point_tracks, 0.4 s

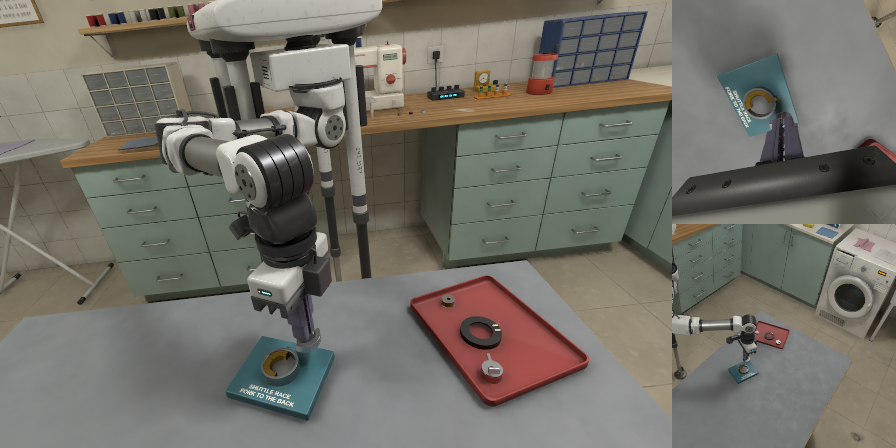R -44 139 480, 9 86 50, 41 -49 77, 4. Camera 1275, -10 -87 -49
0: (288.4, 252.6, 0.421)
1: (297.7, 332.4, 0.471)
2: (306.3, 319.8, 0.489)

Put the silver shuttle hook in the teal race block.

0: (241.8, 265.6, 0.407)
1: (259.8, 345.8, 0.457)
2: (262.9, 333.8, 0.474)
